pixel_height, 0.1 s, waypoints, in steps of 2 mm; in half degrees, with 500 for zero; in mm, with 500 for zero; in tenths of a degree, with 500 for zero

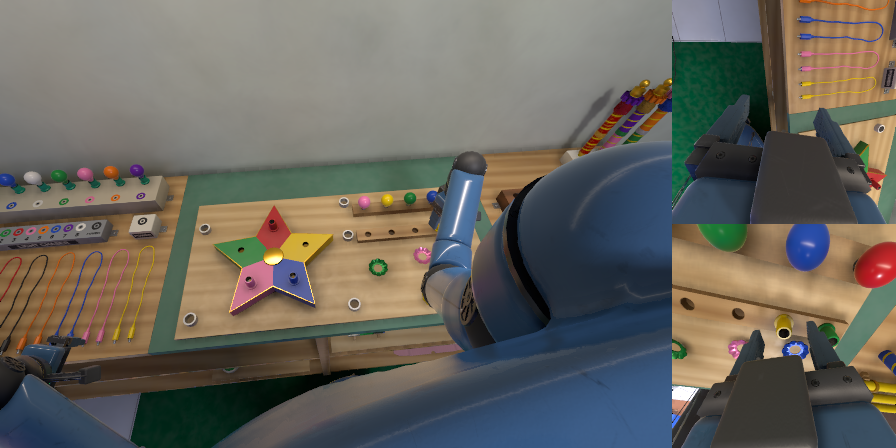R 324 764 534, 0 100 0, 88 0 48, 62. L -536 659 100, -33 91 24, 14 -20 97, 94. Base. Camera 1618, 0 83 56, 100 0 0

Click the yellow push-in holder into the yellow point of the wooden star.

R439224413500500500451 L061369479500501500500 B500500500
